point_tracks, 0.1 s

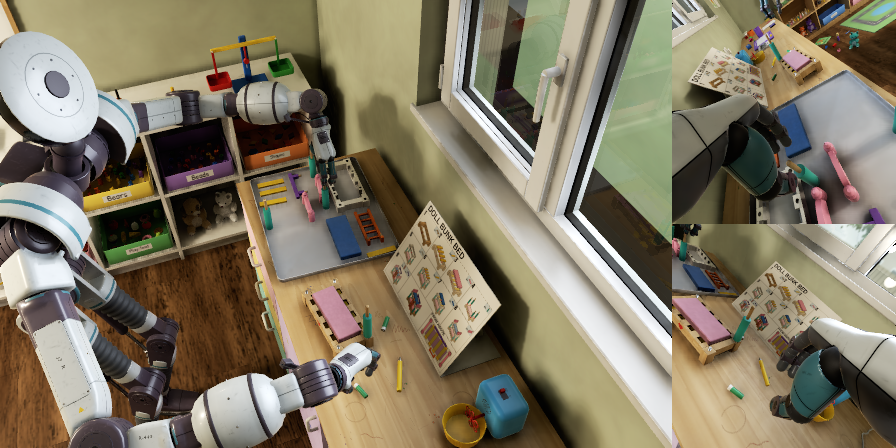R 51 377 1531, 16 59 79, 65 -67 36, 40, tips 22 27 153, 34 88 154, 9 88 154. L -43 -170 2144, 4 71 71, -38 -65 66, 42, tips 21 -27 153, 34 -89 155, 9 -89 154. Base. Camera 1564, -5 -70 -71
0: (348.7, 355.9, 1.436)
1: (347.9, 385.9, 1.520)
2: (363.7, 367.3, 1.542)
3: (0.022, 0.027, 0.153)
4: (0.034, 0.088, 0.154)
5: (0.009, 0.088, 0.154)
10: (320.8, 145.7, 2.059)
11: (319.4, 168.2, 2.165)
12: (325.9, 178.9, 2.124)
13: (0.021, -0.027, 0.153)
14: (0.034, -0.089, 0.155)
15: (0.009, -0.089, 0.154)
base: (0.000, 0.000, 0.000)

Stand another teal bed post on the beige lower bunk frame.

0: (348.7, 355.8, 1.436)
1: (347.9, 385.8, 1.520)
2: (363.6, 367.3, 1.542)
3: (0.021, 0.027, 0.153)
10: (321.2, 150.5, 2.073)
11: (319.7, 172.5, 2.179)
12: (326.3, 183.2, 2.138)
15: (0.009, -0.090, 0.154)
